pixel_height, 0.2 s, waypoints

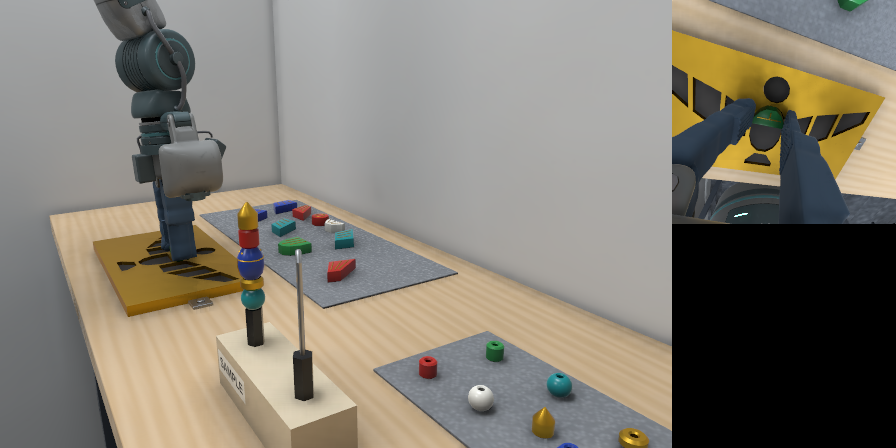R -216 246 732, 6 100 -7, 48 -9 -87, 37. Base. Camera 269, -1 28 96, 100 2 0

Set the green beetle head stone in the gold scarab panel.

R181249023500500500515 B500500500
